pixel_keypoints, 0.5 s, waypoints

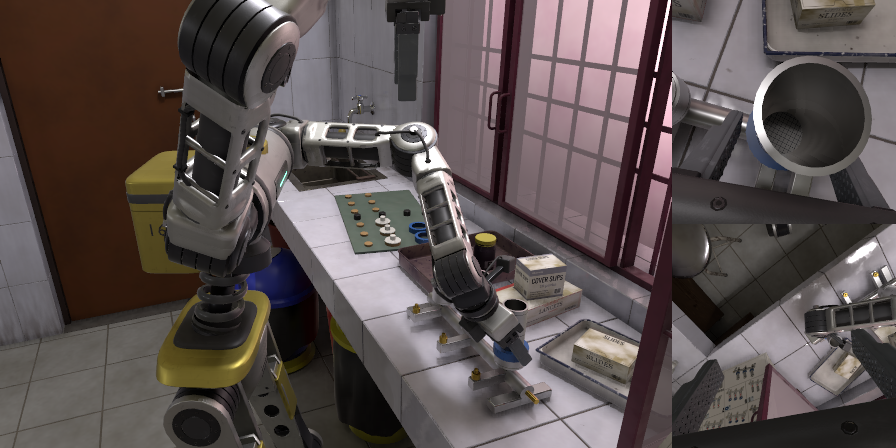R 85 -176 675, 4 92 40, 6 -40 91, 110. L 304 213 957, 55 65 52, 40 35 -85, 69. Base. Camera 1506, -4 -92 -40

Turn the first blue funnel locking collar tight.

R569136500 L652629483689694511654667487 B500500500
